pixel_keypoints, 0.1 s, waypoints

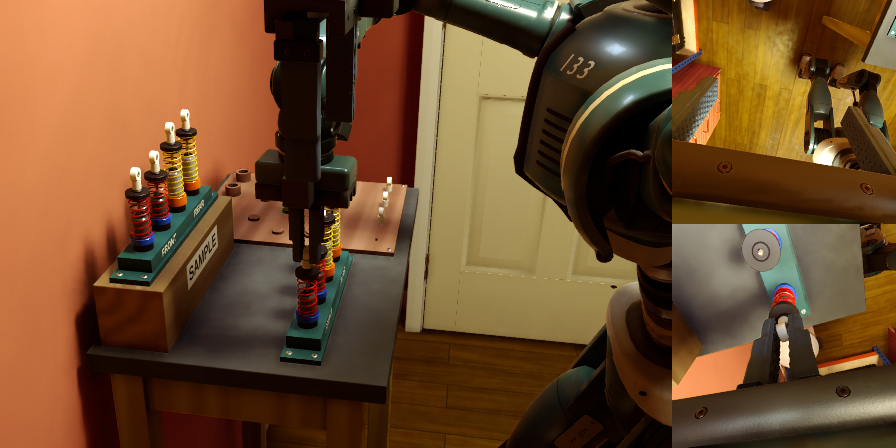R -36 33 915, -1 90 44, 97 11 -21, 9. L -8 -63 501, -1 90 43, 19 -42 89, 110. Base. Camera 547, 1 -90 -43

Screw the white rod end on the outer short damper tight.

R470401501452537499488540502 L488107501 B501501500
